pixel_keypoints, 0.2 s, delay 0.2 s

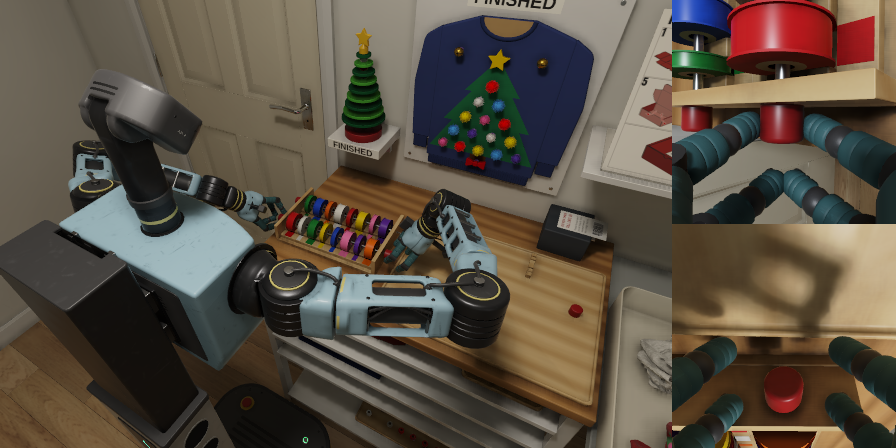R 161 80 1031, -38 52 77, -47 61 -64, 49, tips 19 -33 131, 19 32 131, -19 33 131, -19 -33 131. L -175 -21 1185, 64 29 71, -34 94 -7, 19, tips 18 17 131, 19 -19 132, -19 -6 130, -19 6 130. Base. Camera 802, -4 -75 -66

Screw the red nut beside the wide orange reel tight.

R588490486562521477567550482t500506500i500494500m500494500r500506500 L415447511438493498443483504t500497499i500512496m500507497r500493497 B500500500
